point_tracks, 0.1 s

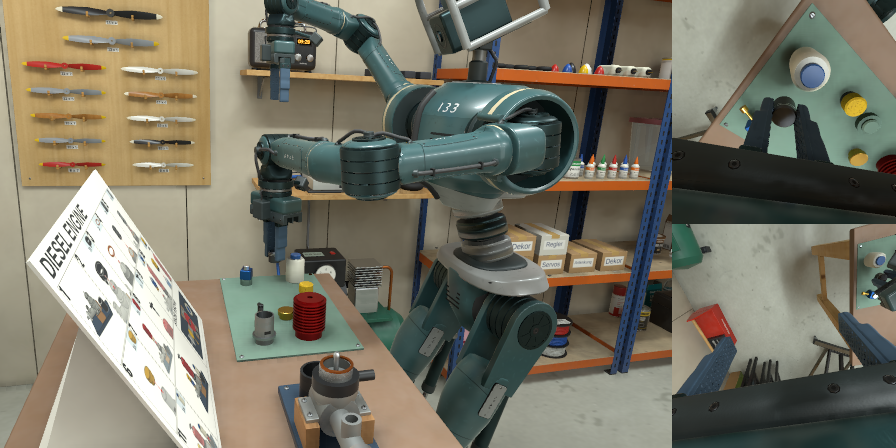R -135 -305 1248, -5 96 26, 29 26 -92, 110. L -124 58 1069, -4 96 26, 69 22 -69, 23. Base. Camera 403, 5 -96 -26
0: (279.3, 41.6, 1.217)
1: (273.2, 93.9, 1.308)
2: (283.5, 95.8, 1.188)
10: (274.7, 193.8, 1.037)
11: (280.5, 254.4, 1.053)
12: (267.5, 248.9, 1.084)
base: (0.000, 0.000, 0.000)

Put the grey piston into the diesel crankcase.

0: (279.3, 41.5, 1.217)
1: (273.2, 93.8, 1.308)
2: (283.5, 95.8, 1.188)
10: (278.4, 189.4, 0.989)
11: (280.9, 251.2, 1.014)
12: (273.8, 248.8, 1.027)
